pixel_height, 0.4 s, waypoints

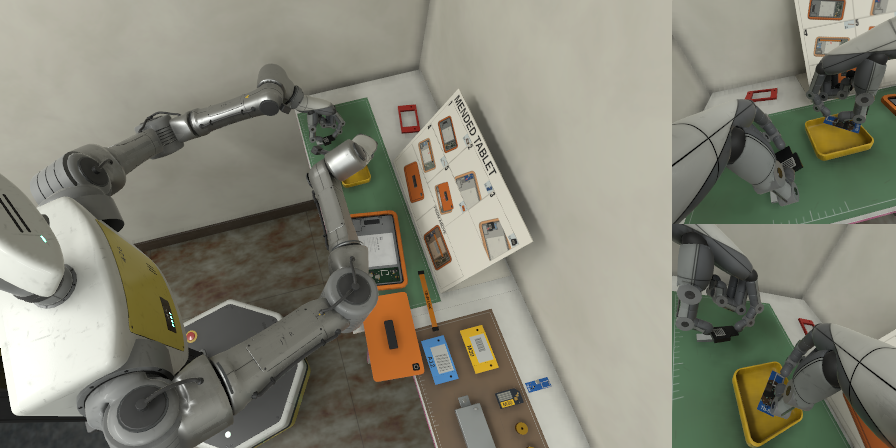R -2 1023 665, -9 99 10, 51 -4 86, 3, tips 17 37 123, 19 66 124, 7 48 68, -11 46 61. L -83 1023 749, 15 90 -40, -94 0 -35, 18, tips 16 -27 123, 18 -72 124, 7 -49 67, -11 -47 60. Base. Camera 1075, -5 91 42, 100 6 0

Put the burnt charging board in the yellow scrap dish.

R355163035501500499497t501504498i500495498m500500503r500499503 L327137051500500500485t500486496i502514494m500500500r500500500 B500500500
